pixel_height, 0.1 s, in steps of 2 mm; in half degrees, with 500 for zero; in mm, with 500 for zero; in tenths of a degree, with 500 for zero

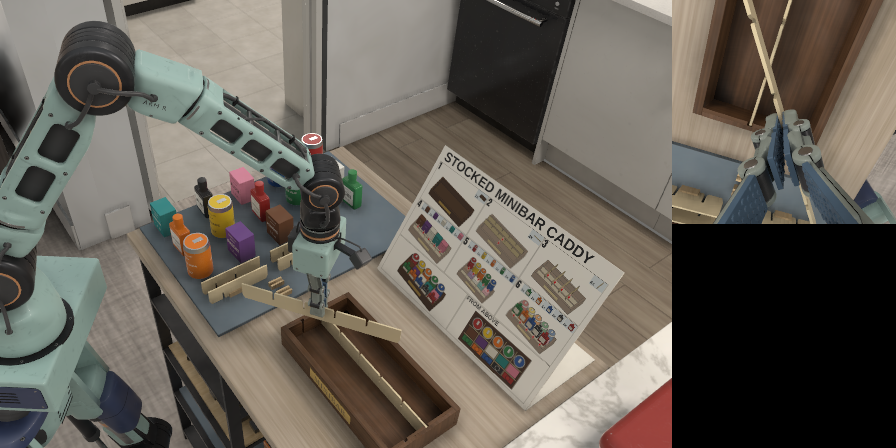R -11 911 791, -1 100 1, -34 0 -94, 2. Base. Camera 1909, 1 67 74, 100 -2 0

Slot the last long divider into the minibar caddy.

R325313499500518499498 B500500500
